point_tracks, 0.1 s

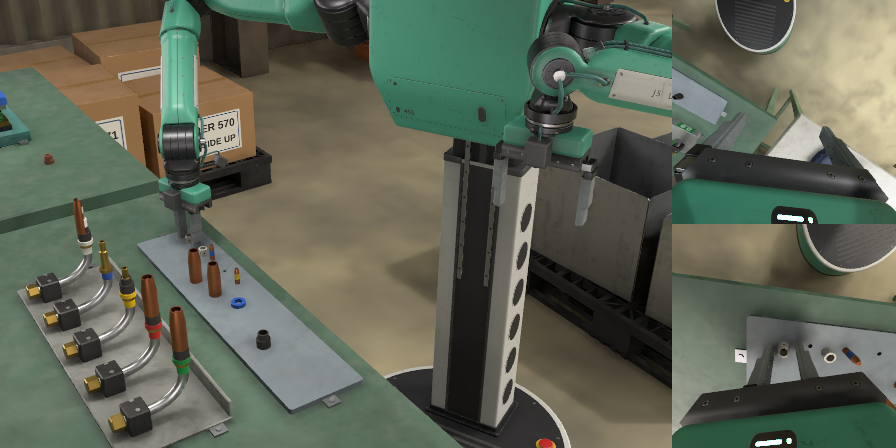R -310 22 1803, 1 89 46, 78 29 -56, 32. L 290 -26 1217, 1 88 47, 85 24 -46, 110. Base. Camera 884, -1 -88 -47
0: (182.9, 181.8, 1.747)
1: (179.9, 229.8, 1.818)
2: (196.6, 237.0, 1.788)
10: (547.5, 126.0, 1.160)
11: (583.6, 215.5, 1.187)
12: (495.7, 194.6, 1.247)
base: (0.000, 0.000, 0.000)

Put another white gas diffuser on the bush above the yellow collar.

0: (183.2, 183.3, 1.750)
1: (180.1, 231.2, 1.820)
2: (196.8, 238.5, 1.791)
10: (547.6, 126.0, 1.160)
11: (583.7, 215.4, 1.187)
12: (495.7, 194.6, 1.247)
